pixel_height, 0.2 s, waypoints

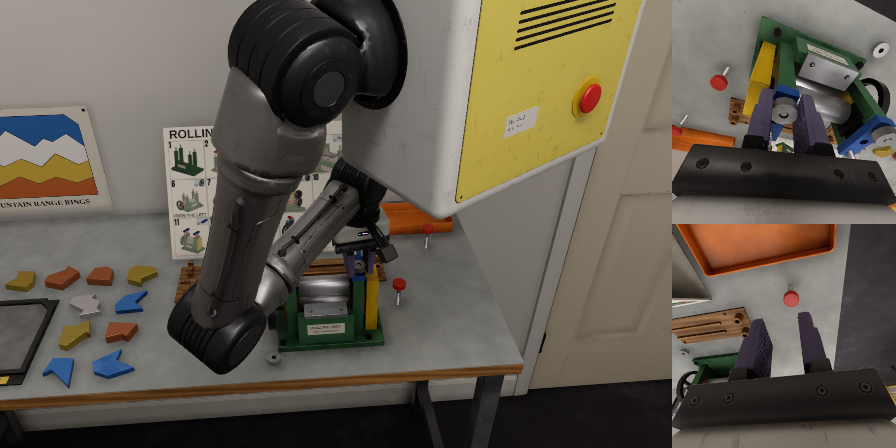R 199 642 1123, 0 100 0, 100 0 8, 30. L 37 650 804, 1 100 0, -97 1 -24, 23. Base. Camera 830, 0 57 82, 100 1 0

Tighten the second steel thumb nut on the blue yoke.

R426170189 L357263181500514500477 B500500500
